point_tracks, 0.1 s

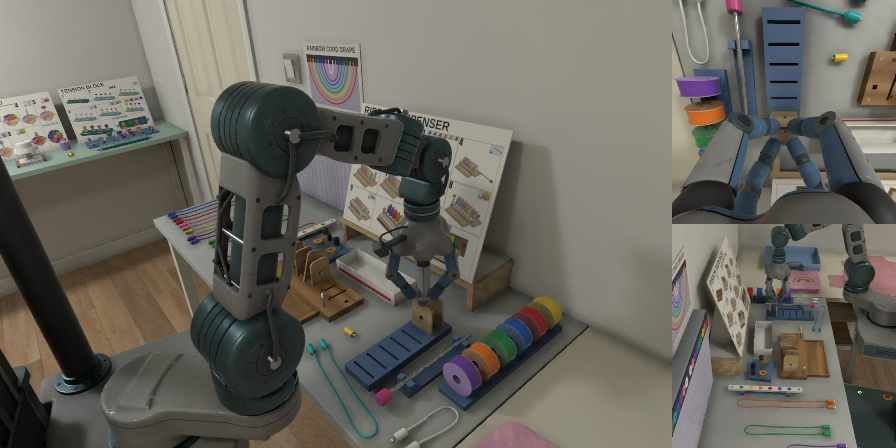R 159 123 807, 10 88 47, 12 -48 87, 20, tips 0 -20 157, 19 0 157, 0 19 158, -20 0 157. Base. Camera 605, -9 -88 -46
0: (420.9, 233.5, 0.751)
1: (421.8, 296.7, 0.790)
2: (420.7, 283.4, 0.825)
3: (0.000, -0.020, 0.157)
4: (0.019, 0.000, 0.157)
5: (0.000, 0.019, 0.158)
6: (-0.020, 0.000, 0.157)
base: (0.000, 0.000, 0.000)

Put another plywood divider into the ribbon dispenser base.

0: (420.8, 241.5, 0.759)
1: (421.6, 303.8, 0.798)
2: (420.5, 290.2, 0.833)
5: (0.000, 0.020, 0.157)
